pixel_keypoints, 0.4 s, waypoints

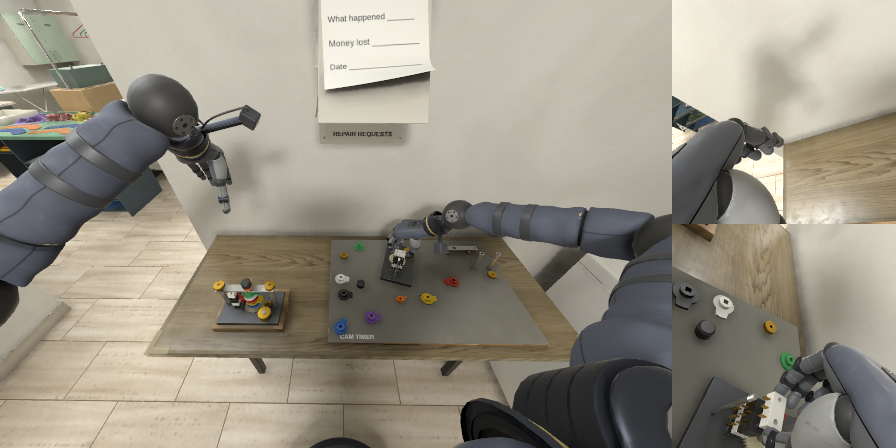R 209 86 721, 3 67 74, -90 -31 32, 28, tips 15 25 124, 21 70 126, 4 66 125, -12 62 122, -28 65 110. L -243 -69 494, 0 76 65, 35 61 -71, 96, tips 15 12 123, 21 -106 124, 4 -106 125, -13 -107 122, -28 -104 102. Base. Camera 1511, 0 -76 -65

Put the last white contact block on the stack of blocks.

R571503505569542507557537502t500502500i500497499m500499500l500501500 L369370500 B500500500
